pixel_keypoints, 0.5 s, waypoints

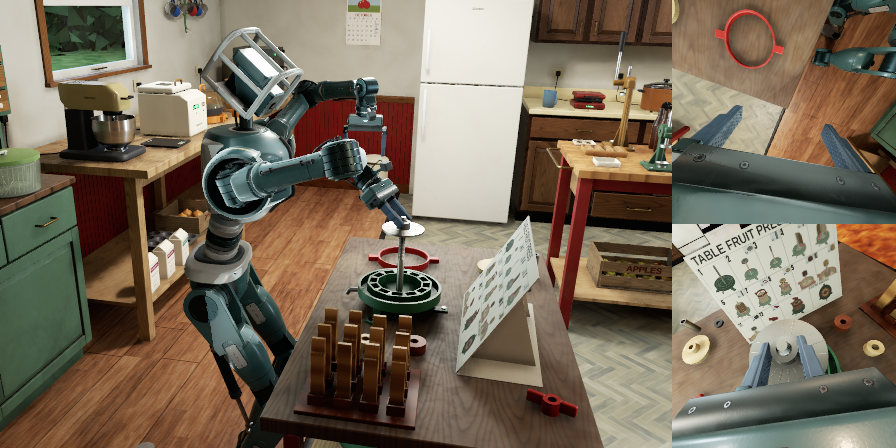R 179 -9 1643, 64 76 -14, -52 29 -81, 36. L 93 -237 2019, -2 94 33, -100 -4 5, 110. Base. Camera 799, 2 -94 -34

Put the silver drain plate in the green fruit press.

R535512526567556523560565529 L528337500 B500500500
